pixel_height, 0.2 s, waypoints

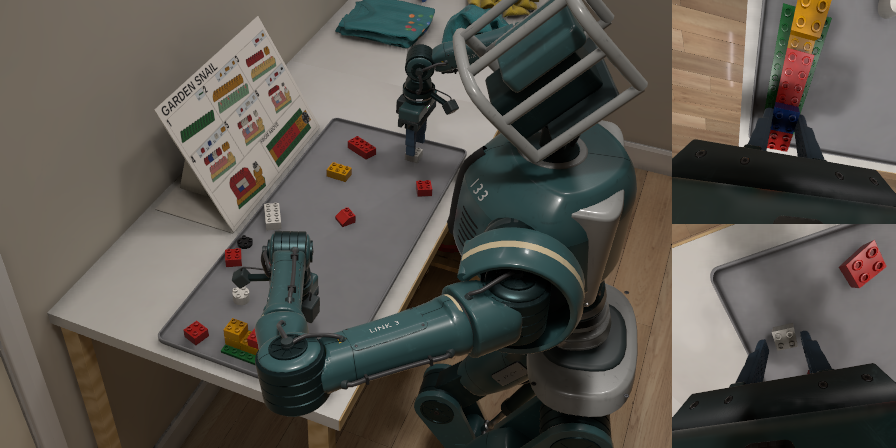R 173 1145 1606, 0 100 0, -45 0 -90, 46. L -80 1122 998, -2 100 0, 42 1 91, 30. Base. Camera 1188, 0 65 76, 100 1 0

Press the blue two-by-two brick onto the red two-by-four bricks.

R413149027500501500500 L292340064499500498497 B500500500
